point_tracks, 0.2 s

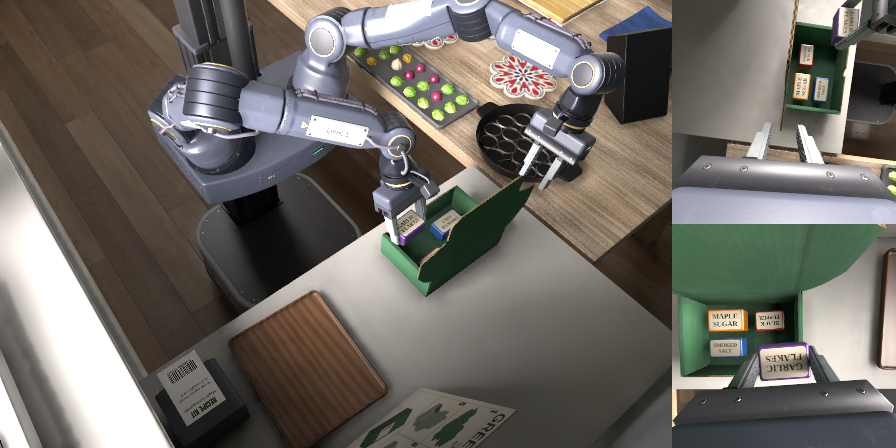R 148 7 1122, 21 74 64, -75 54 -38, 64. L 389 -93 1080, -23 72 65, -65 -62 45, 35. Base. Camera 1034, -1 -58 -82
0: (399.8, 180.2, 1.045)
1: (422.1, 215.5, 1.138)
2: (393.0, 238.2, 1.107)
10: (565.2, 123.9, 1.001)
11: (523.0, 167.3, 1.092)
12: (546.0, 183.7, 1.067)
base: (0.000, 0.000, 0.000)

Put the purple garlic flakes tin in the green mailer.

0: (411.1, 182.6, 1.076)
1: (429.8, 219.8, 1.165)
2: (405.6, 236.8, 1.141)
10: (565.4, 123.8, 1.001)
11: (523.2, 167.2, 1.092)
12: (546.2, 183.6, 1.067)
